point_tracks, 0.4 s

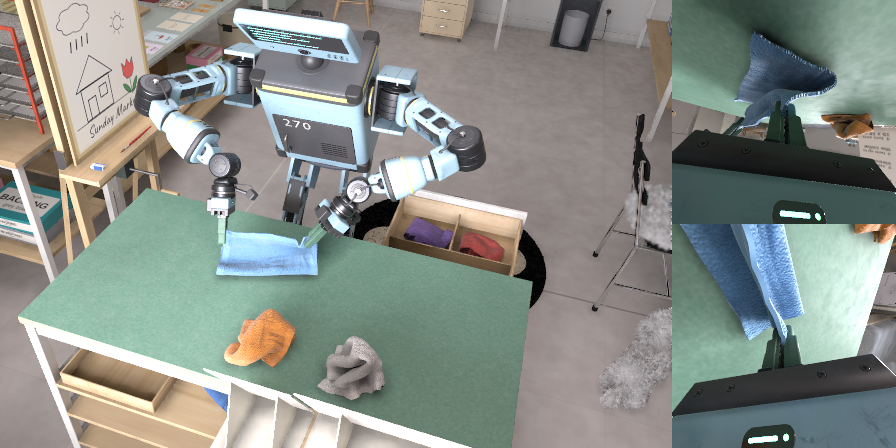R -319 43 1759, -6 99 14, -2 14 -99, 3. L -78 52 1759, -68 70 21, 37 58 -73, 3. Base. Camera 2019, 4 -78 -63
0: (222.9, 195.7, 1.742)
1: (222.2, 237.5, 1.770)
2: (220.6, 238.8, 1.748)
10: (336.5, 211.4, 1.735)
11: (308.7, 243.9, 1.751)
12: (305.9, 239.0, 1.768)
base: (0.000, 0.000, 0.000)

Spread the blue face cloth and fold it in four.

0: (225.8, 201.2, 1.784)
1: (224.5, 242.1, 1.810)
2: (223.3, 243.2, 1.790)
10: (337.2, 216.7, 1.775)
11: (309.4, 247.4, 1.795)
12: (307.2, 243.2, 1.810)
